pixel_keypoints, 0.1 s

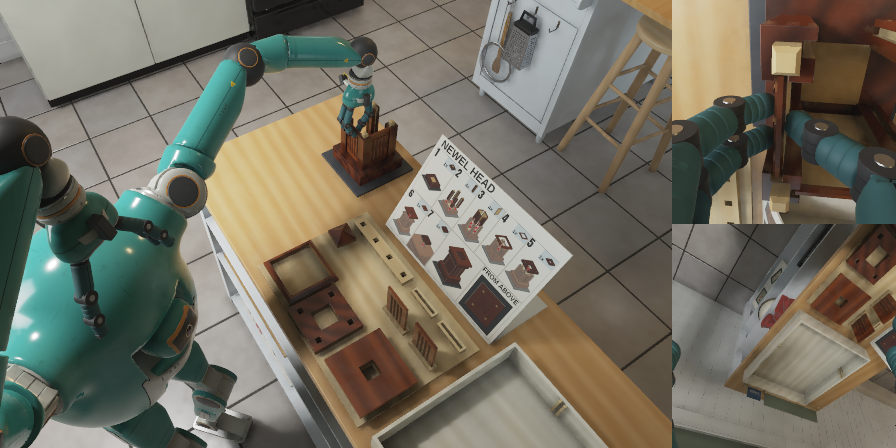R -277 75 729, 25 64 72, 34 -76 56, 126, tips 0 -75 146, 12 74 147, -12 74 147. L 54 -262 1478, -4 65 76, 85 -37 37, 4, tips 0 9 146, 12 -12 146, -12 -12 147. Base. Camera 1194, 0 -60 -80

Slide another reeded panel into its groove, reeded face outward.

R243495500 L522302500523353501514359499t500506500i500494500m500494500 B500500500
